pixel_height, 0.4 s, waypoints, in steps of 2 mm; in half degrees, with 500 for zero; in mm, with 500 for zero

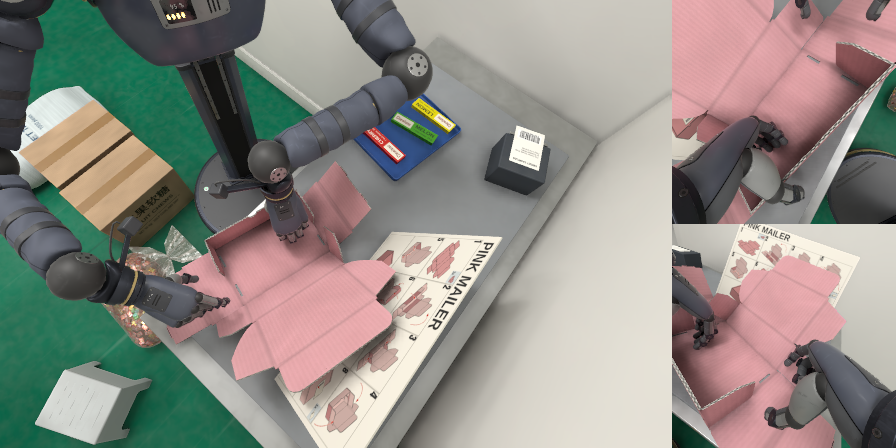R -211 691 104, 29 92 25, 84 -13 -53, 47, tips 15 4 123, 15 89 124, 6 43 75, -10 40 66, -21 39 60. L -83 728 282, -12 91 39, -34 -41 84, 65, tips 15 -1 124, 20 -80 125, 4 -84 125, -12 -83 122, -28 -85 109. Camera 1617, 6 94 34, 100 -7 0

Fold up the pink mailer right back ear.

R201328454496508506501t500500500i500501500m500500500r500500500l501500501 L279216438505500501505t500498501i501493501m500496501r500500500l500500500
